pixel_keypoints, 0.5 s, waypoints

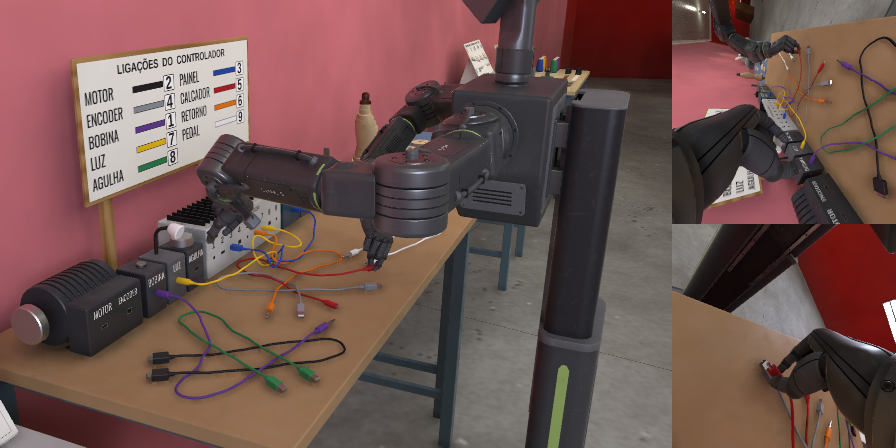R 83 90 1581, -25 95 19, 47 29 -84, 1, tips 13 29 104, 13 48 105, 6 38 53, -8 36 47, -19 35 42. L -195 17 1196, -53 68 51, -46 28 -84, 17, tips 13 -18 104, 13 -60 105, 6 -36 62, -8 -34 56, -18 -33 50. Base. Camera 652, 2 -94 -33

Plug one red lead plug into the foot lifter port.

R550479523539556514545557520t502520491i503482491m500500500r500499500l500500500 L417439499377518501389510498t500500500i500500500m500500500r500500500l500499500 B500500500
